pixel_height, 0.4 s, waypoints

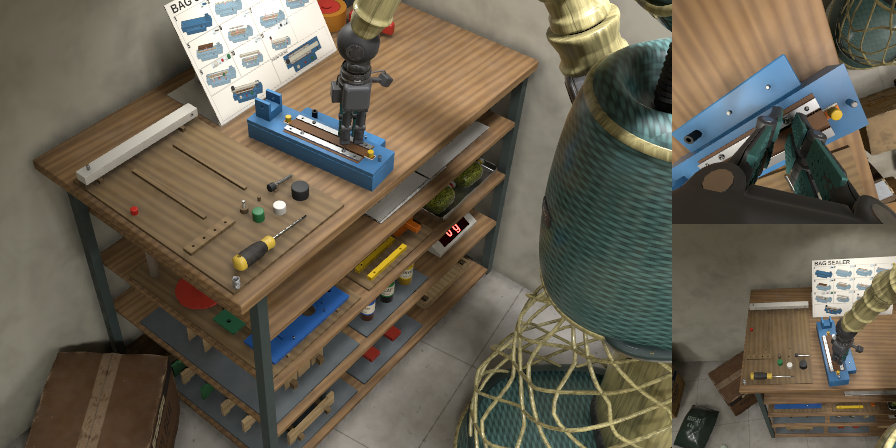R 38 1194 1498, -5 100 -1, 12 0 -99, 15. Base. Camera 1276, 0 70 71, 100 0 0

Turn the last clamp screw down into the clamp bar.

R352134082499395501500 B500500500
